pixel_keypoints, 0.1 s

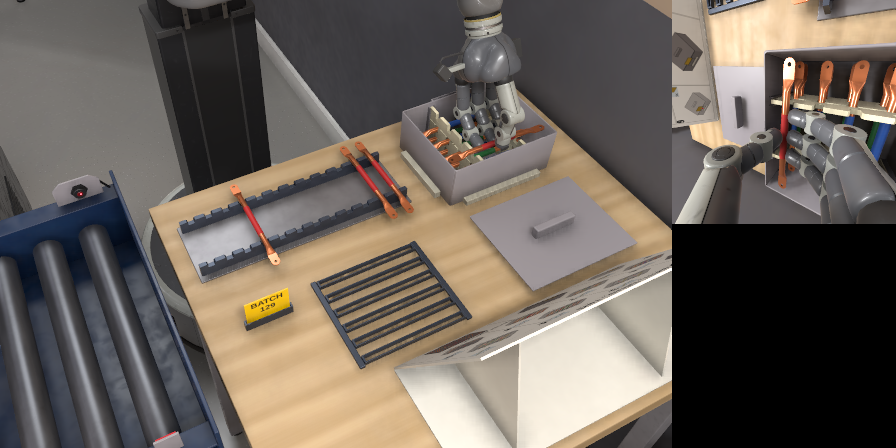R 277 -153 1168, 21 89 41, -39 -31 87, 4, tips 0 -14 176, 30 13 178, 0 13 178, -30 13 178. Base. Camera 1714, -1 -66 -75

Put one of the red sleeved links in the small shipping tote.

R648273508661375509653372505t500514494i500493498m500492497r500493498 B500500500
